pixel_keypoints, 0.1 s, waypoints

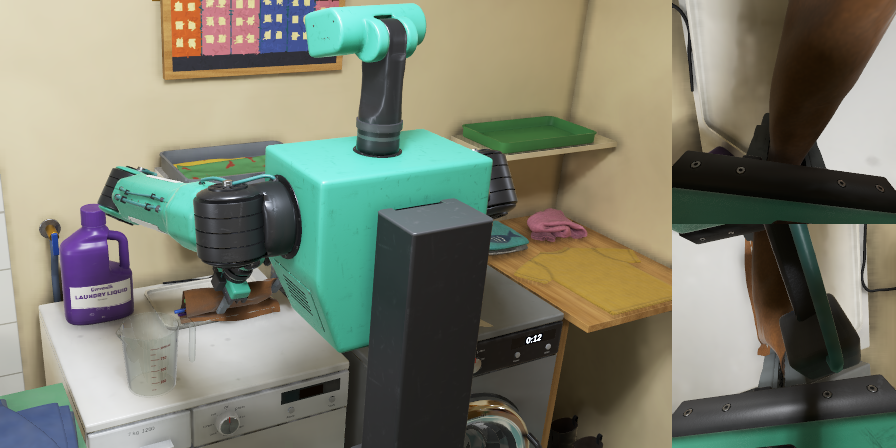R -157 157 2029, -49 65 58, -42 -76 50, 4. L -290 197 1993, -41 65 64, 42 75 -51, 26. Base. Camera 991, 5 -93 -38

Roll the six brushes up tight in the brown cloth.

R456544508436595508431580509 L396569509382621510377602508 B500500500
